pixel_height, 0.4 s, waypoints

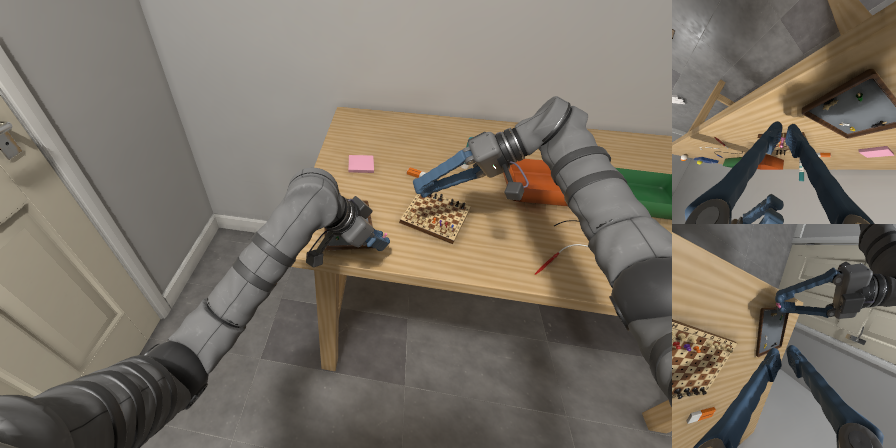R 182 463 564, -78 62 9, -60 -70 -38, 10. L 93 561 501, 53 78 34, -54 0 84, 7. Camera 629, 0 71 70, 100 0 0

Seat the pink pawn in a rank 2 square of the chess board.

R386229080497500504500 L378239068500500500501
